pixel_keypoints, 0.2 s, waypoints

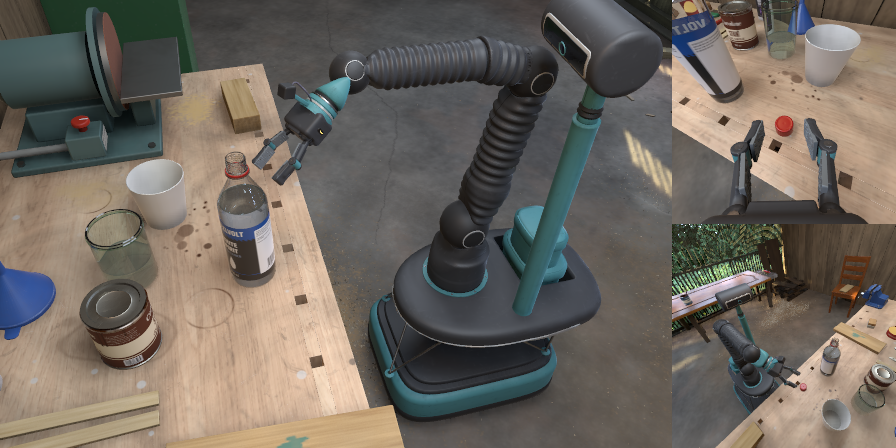R -122 -103 1058, -64 77 -3, -65 -52 55, 51. Camera 1609, -1 -72 -69

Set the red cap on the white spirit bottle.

R464378514433464515414439512
